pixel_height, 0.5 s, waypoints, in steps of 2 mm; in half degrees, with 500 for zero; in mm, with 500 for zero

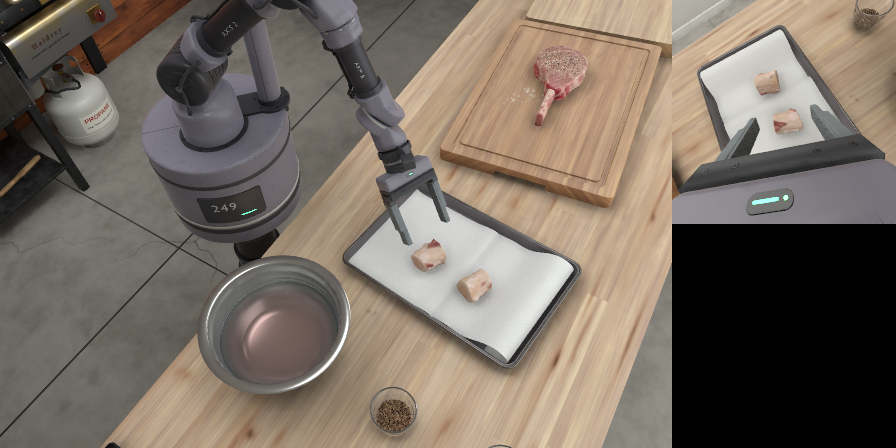R 93 976 736, 31 83 -47, -84 1 -54, 88. Camera 1994, -8 79 61, 100 10 0

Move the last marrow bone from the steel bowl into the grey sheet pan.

R422213528502500499500
